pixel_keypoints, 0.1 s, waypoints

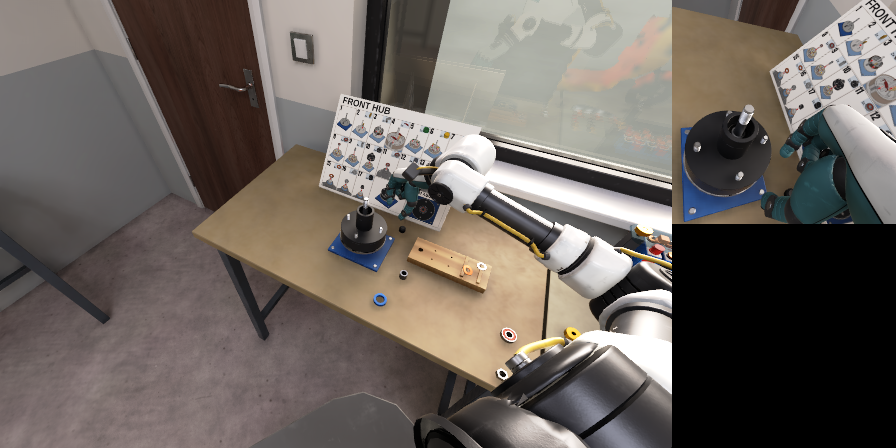R 145 -40 710, -17 72 67, -39 -68 62, 25, tips 15 19 124, 15 75 125, 6 44 74, -10 40 66, -22 39 59. Base. Head -27 46. Camera 652, 0 -68 -73

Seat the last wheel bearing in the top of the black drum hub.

R575410498564484496553464502t500500500i500500500m500499499r500501500l500500500 B506523461 E499500
